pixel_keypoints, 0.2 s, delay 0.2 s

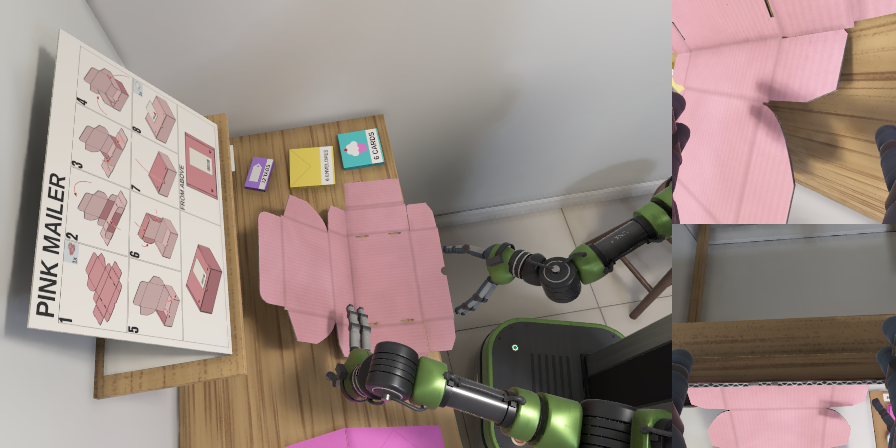R 279 128 1208, -73 35 58, 14 91 -38, 126, tips 0 -75 146, 12 74 146, -12 74 147. L 15 244 1049, -23 -25 94, -34 93 16, 126, tips 0 75 145, 12 -74 147, -12 -74 147. Base. Camera 1966, -5 -43 -90

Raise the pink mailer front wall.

R665558501611538501625627501t500500500i500500500m500500500 L526703503502728495519623517t500500500i500500500m500500500 B500500500
